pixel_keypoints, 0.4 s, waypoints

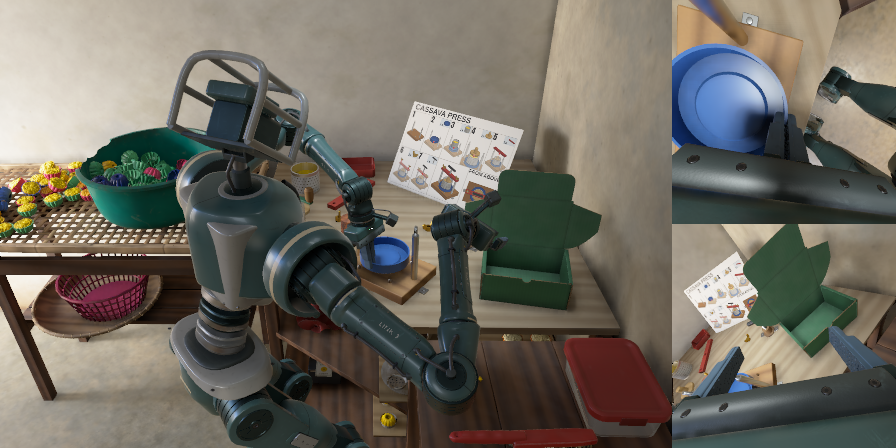R 321 6 1270, 49 -1 87, 73 55 -40, 110. L 90 103 1515, 18 89 41, -64 42 -64, 3. Base. Camera 986, -4 -85 -53

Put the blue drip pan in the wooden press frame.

R626503500 L526496502531558504534555501 B500500500
